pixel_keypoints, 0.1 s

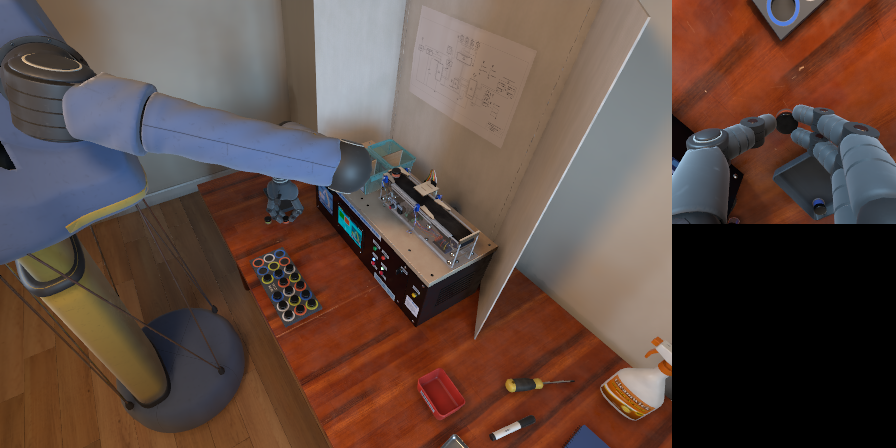R -190 -28 1439, 0 70 71, -98 -14 14, 18, tips 0 -20 176, 15 19 178, -15 20 178. Base. Camera 1077, 1 -71 -71

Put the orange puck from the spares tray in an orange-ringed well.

R445467471451503474446501472t500507498i500495498m500494498 B500500500
